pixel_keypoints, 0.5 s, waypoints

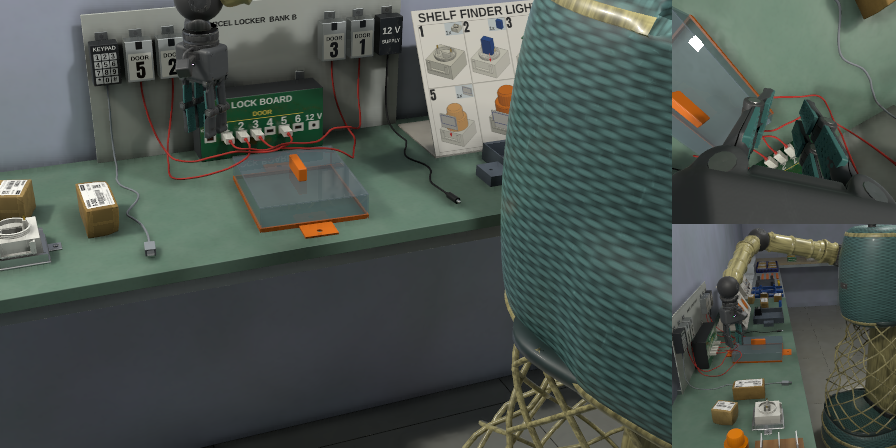R -238 -186 1740, -1 89 46, -82 -27 50, 36. Camera 780, 1 -89 -46

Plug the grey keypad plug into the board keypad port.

R343275455345383450349364464
